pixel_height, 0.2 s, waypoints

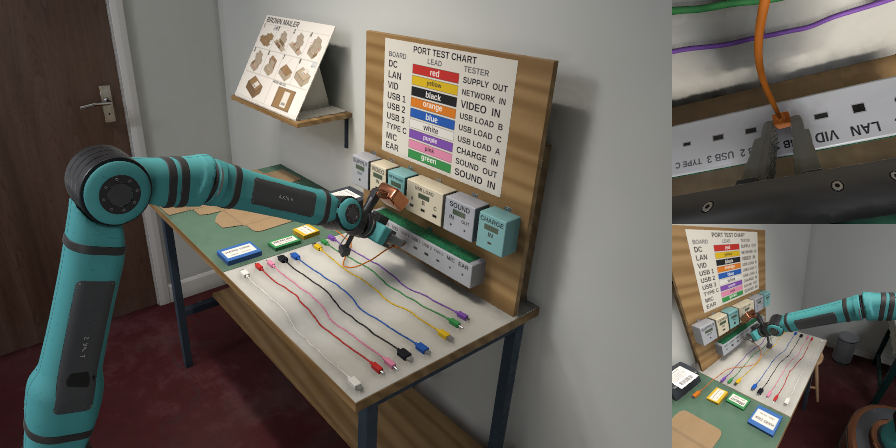R 155 693 1323, 67 58 47, -57 0 82, 16. Base. Camera 781, 0 44 90, 100 1 0

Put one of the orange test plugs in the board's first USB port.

R399238088501500499484 B500500500
